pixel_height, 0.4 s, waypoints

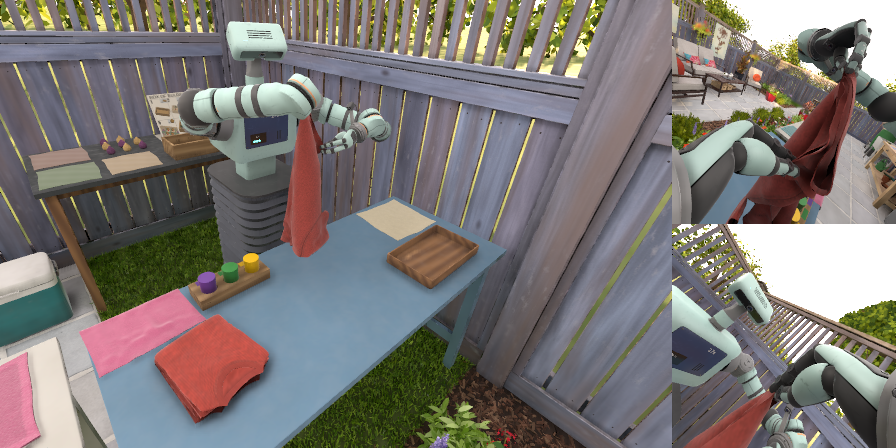R -76 204 935, 3 70 71, 3 -71 70, 0, tips 9 36 104, 18 37 104, 2 43 108. L -23 344 991, -93 34 -13, -15 -2 99, 0, tips 13 -34 106, 18 -44 106, 4 -42 107. Base. Camera 775, 2 53 85, 100 -4 0

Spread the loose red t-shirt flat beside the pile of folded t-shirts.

R304102571t508527486i497484491m502485491 L333140455502482486500t504465483i497521490m500512493 B500500500
